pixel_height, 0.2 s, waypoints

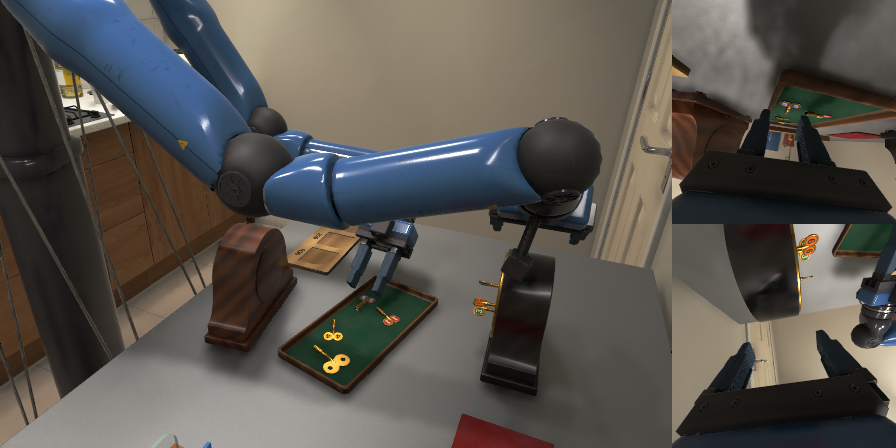R 271 287 590, 30 64 71, -92 0 39, 86. L 53 457 709, -41 63 -66, 85 0 -53, 39. Base. Camera 493, 0 44 90, 100 0 0

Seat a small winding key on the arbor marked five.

R535225206500501500500 L361282052508502495481 B500500500
